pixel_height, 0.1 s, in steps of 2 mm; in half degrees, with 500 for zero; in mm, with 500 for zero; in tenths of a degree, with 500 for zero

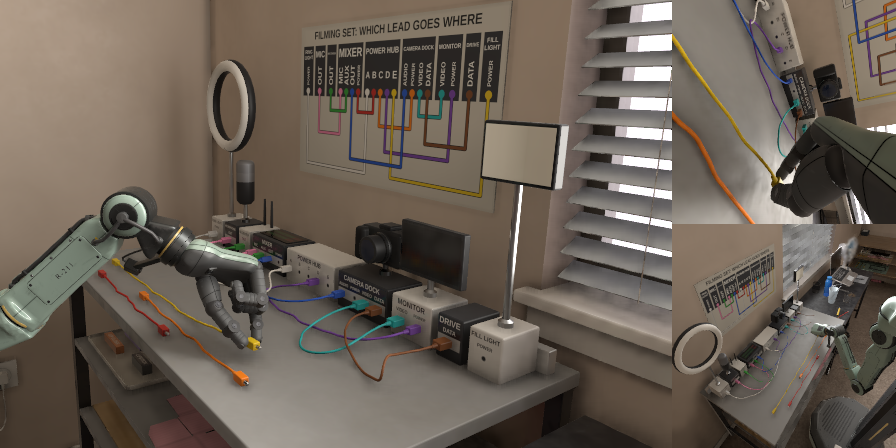R -127 374 870, 41 82 -40, 77 -7 64, 0, tips 19 42 149, 22 68 151, 8 53 76, -13 50 68. Base. Camera 1217, 1 22 98, 100 -3 0

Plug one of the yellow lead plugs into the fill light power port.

R266320435500500500500t502507498i501493498m500501500r500500499 B500500500
